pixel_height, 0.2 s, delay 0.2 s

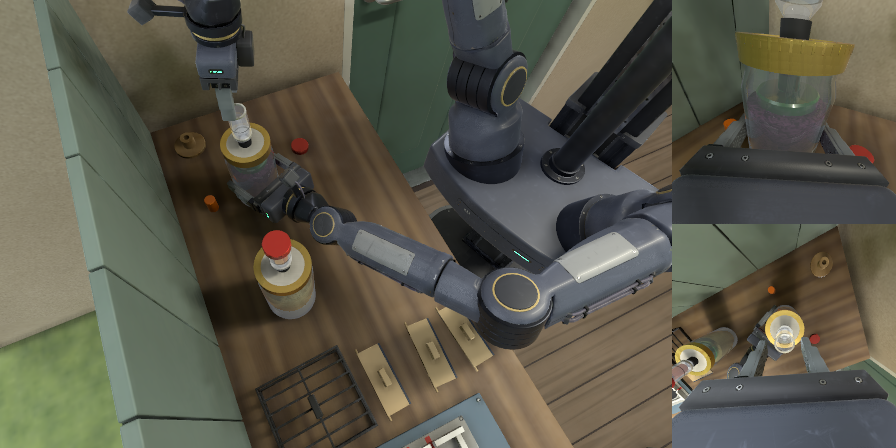R -160 486 455, -8 100 -1, -8 0 100, 48. L -160 694 459, -74 19 64, 66 0 76, 91. Base. Camera 764, 1 90 44, 100 -1 0

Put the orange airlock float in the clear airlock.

R203092304492421519494 L251170071500500500490 B500500500
